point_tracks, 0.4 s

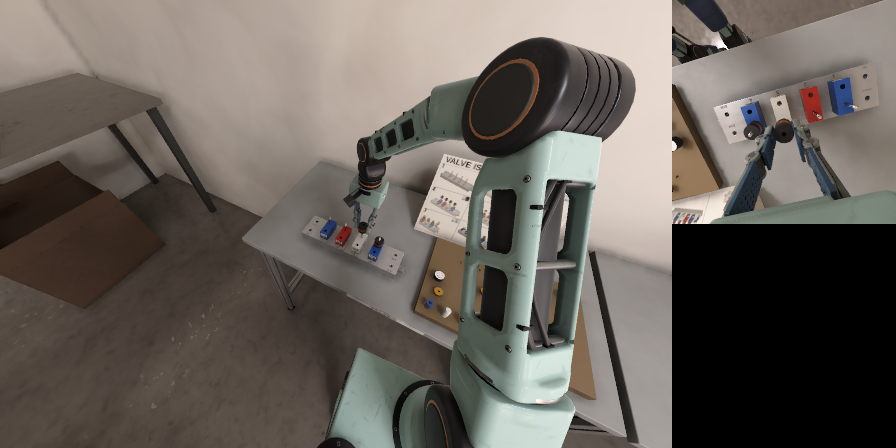R 92 2 753, 0 64 77, -88 -37 31, 30. Base. Head 24 50. Camera 693, 0 -64 -77
0: (366.2, 197.5, 0.661)
1: (369.3, 226.3, 0.745)
2: (355.7, 220.9, 0.760)
base: (0.000, 0.000, 0.000)
head: (0.413, 0.874)

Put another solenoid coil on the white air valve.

0: (365.9, 199.1, 0.666)
1: (367.7, 227.0, 0.752)
2: (356.8, 222.6, 0.765)
